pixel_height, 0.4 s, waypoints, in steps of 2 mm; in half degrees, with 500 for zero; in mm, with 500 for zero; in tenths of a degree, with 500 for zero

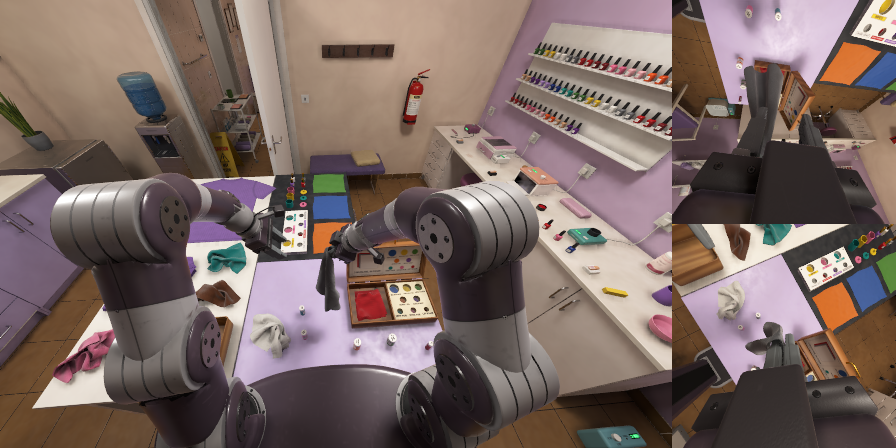R -7 553 432, -40 83 38, 28 -28 92, 6. L -168 535 432, 40 89 20, -12 -17 98, 47. Base. Camera 1856, 0 71 71, 100 0 0

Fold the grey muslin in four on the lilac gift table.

R333242665502490481494 L281256641499484477500 B500500500
